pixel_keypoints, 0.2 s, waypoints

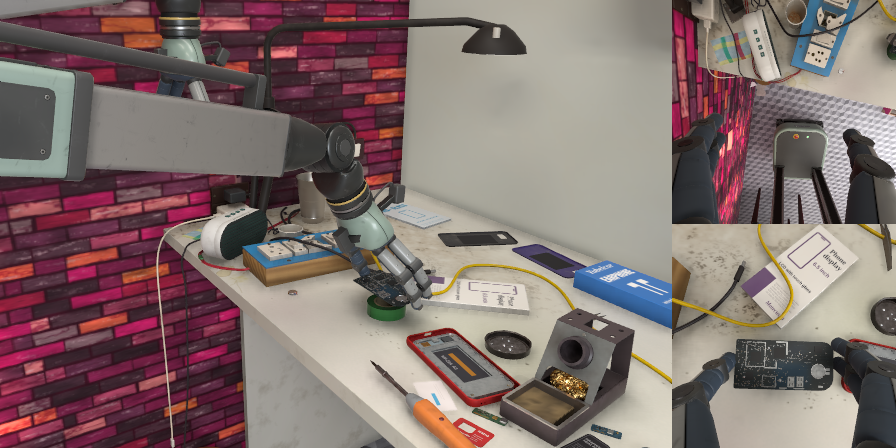R 81 87 926, 39 75 54, 62 22 -75, 104, tips 0 -61 145, 12 59 147, -12 61 146. L -232 -137 977, -1 94 34, 68 25 -69, 126, tips 0 75 145, 12 -74 147, -12 -74 147. Camera 440, 1 -94 -34

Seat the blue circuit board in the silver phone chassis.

R543508453543583457603622457t500502500i500500500m500498500 L346249500
